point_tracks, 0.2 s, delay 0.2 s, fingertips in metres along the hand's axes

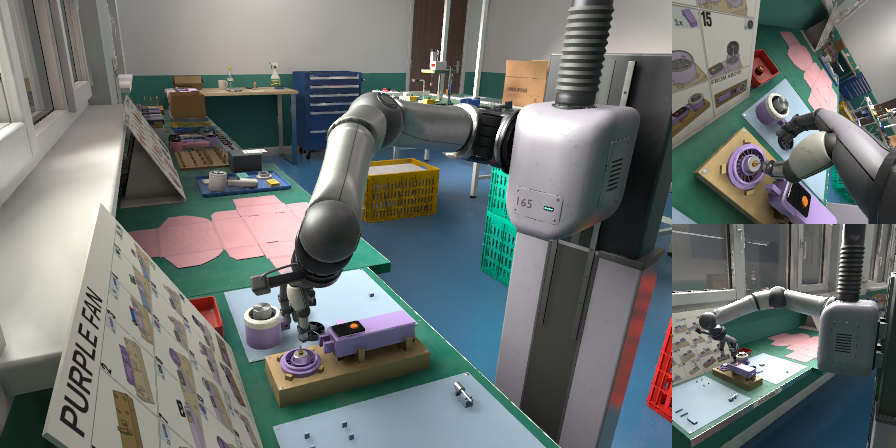R -56 144 670, -1 94 34, -38 -32 87, 38, tips 12 14 105, 19 64 106, 5 65 105, -8 34 51. Base. Camera 448, 1 -94 -35
0: (293.8, 246.2, 0.628)
1: (302.3, 334.3, 0.645)
2: (289.8, 313.8, 0.695)
3 thumb: (0.012, 0.014, 0.105)
4 index: (0.019, 0.064, 0.106)
5 middle: (0.005, 0.065, 0.105)
6 ring: (-0.008, 0.034, 0.051)
base: (0.000, 0.000, 0.000)

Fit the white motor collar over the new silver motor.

0: (295.7, 215.6, 0.727)
1: (303.5, 292.9, 0.743)
2: (292.2, 276.9, 0.795)
3 thumb: (0.012, 0.013, 0.104)
4 index: (0.019, 0.065, 0.106)
5 middle: (0.005, 0.066, 0.105)
6 ring: (-0.008, 0.034, 0.055)
